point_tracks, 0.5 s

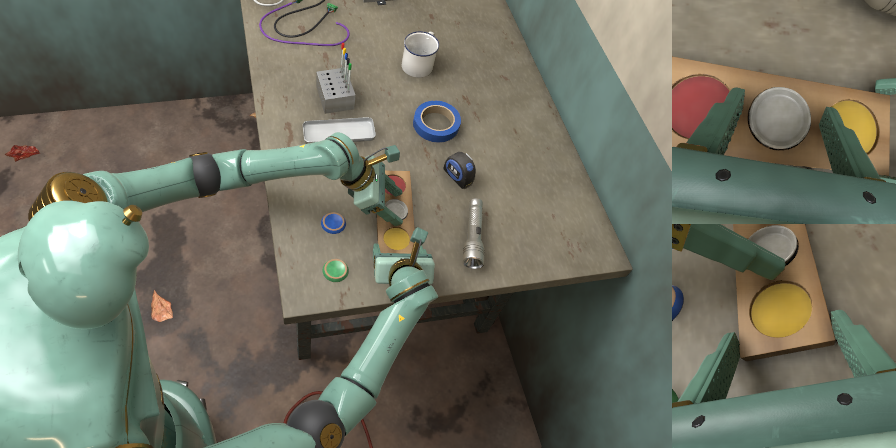R 130 55 1297, -2 -33 94, 100 2 3, 80. L 130 -39 1340, 63 45 64, -5 84 -54, 67. Camera 1142, 4 -53 -85
0: (404.4, 272.7, 1.184)
1: (373.3, 248.9, 1.295)
2: (420.7, 249.7, 1.298)
10: (361.7, 177.5, 1.263)
11: (395.0, 221.7, 1.316)
12: (394.9, 188.5, 1.363)

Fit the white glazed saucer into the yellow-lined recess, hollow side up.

0: (404.4, 273.0, 1.185)
1: (375.7, 249.3, 1.297)
2: (418.5, 250.0, 1.300)
10: (362.0, 178.5, 1.267)
11: (395.1, 219.3, 1.325)
12: (395.0, 192.6, 1.363)
